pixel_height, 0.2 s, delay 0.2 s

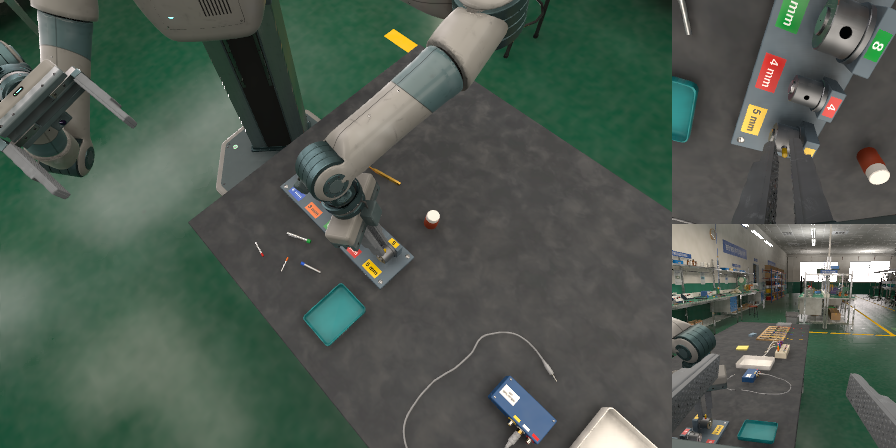R -392 430 313, 77 7 -64, -64 14 -75, 128. L 27 721 265, 33 94 -12, 34 0 94, 13. Camera 793, -8 91 40, 100 8 0

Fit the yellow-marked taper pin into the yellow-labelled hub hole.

R091152364500500500500 L371228150500500500562
